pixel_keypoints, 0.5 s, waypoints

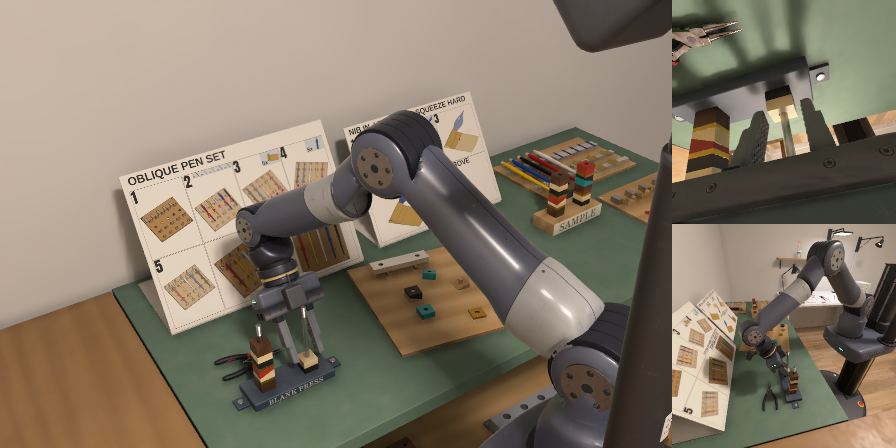R -51 211 1246, 32 95 5, 85 -31 43, 36. Base. Camera 876, -4 -85 -52

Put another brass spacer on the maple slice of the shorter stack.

R467531529474638529502621528 B500500500
